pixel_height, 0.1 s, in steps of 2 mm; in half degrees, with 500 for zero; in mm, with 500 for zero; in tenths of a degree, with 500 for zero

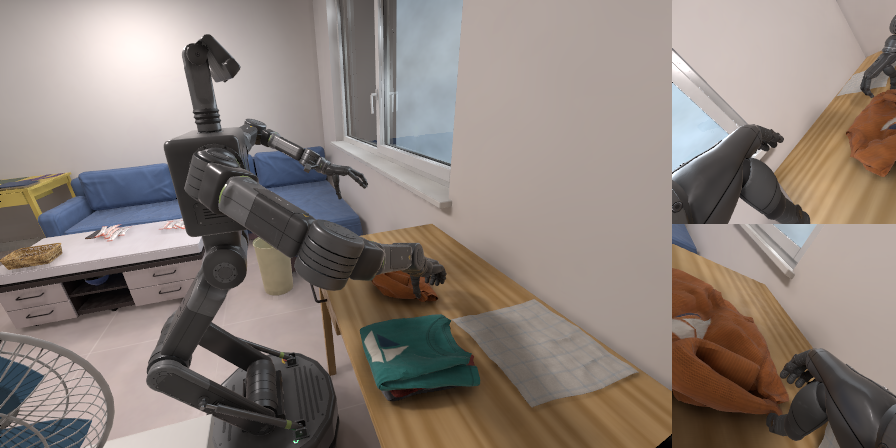R 226 551 775, 12 98 13, 65 -18 74, 52, tips 15 13 124, 21 81 125, 4 80 125, -12 81 121, -27 83 109. L 39 366 1207, 41 90 -13, -87 43 26, 96, tips 15 12 123, 21 -106 124, 4 -106 125, -13 -107 122, -29 -104 102. Base. Camera 1362, -3 39 92, 100 7 0

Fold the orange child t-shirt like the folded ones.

R424280416500503500500t500499500i500501500m500500500r500500500l500500500 L351190498t500500500i500500500m500500500r500500500l501500499 B500500500
